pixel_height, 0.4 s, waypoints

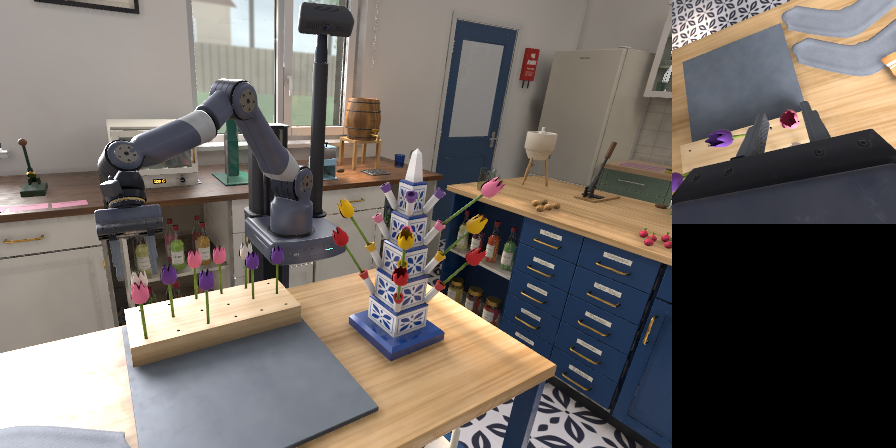R -351 351 666, 30 80 -52, -87 0 -49, 45. Base. Camera 553, 2 34 94, 100 -5 0

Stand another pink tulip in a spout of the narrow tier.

R139297148499500500500 B500500500
